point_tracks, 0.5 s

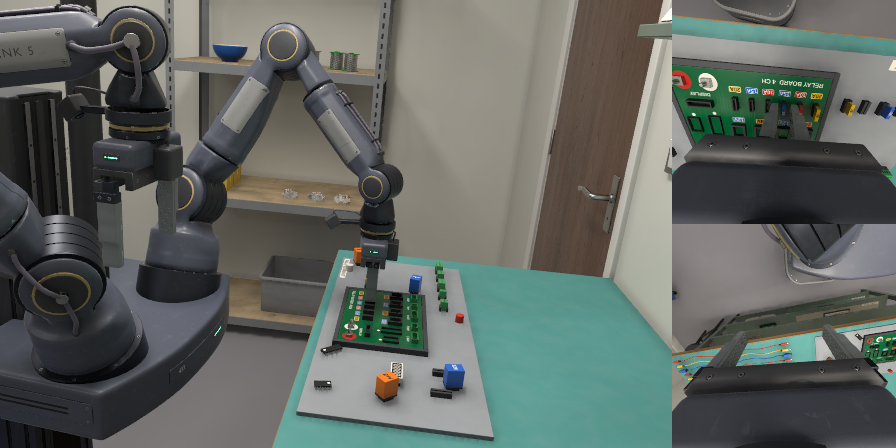R -226 17 702, -7 95 30, 22 -28 93, 110. L 70 137 1192, -7 95 30, 12 -29 95, 16. Base. Camera 526, 7 -95 -30
0: (138.7, 135.9, 0.665)
1: (109.8, 256.3, 0.641)
2: (168.2, 222.4, 0.762)
10: (375.3, 234.7, 1.156)
11: (370.6, 288.1, 1.209)
12: (369.5, 295.4, 1.175)
base: (0.000, 0.000, 0.000)

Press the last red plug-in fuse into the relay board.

0: (138.4, 136.0, 0.665)
1: (109.6, 256.4, 0.641)
2: (168.0, 222.5, 0.762)
10: (376.7, 218.6, 1.176)
11: (372.0, 271.9, 1.229)
12: (371.0, 278.6, 1.195)
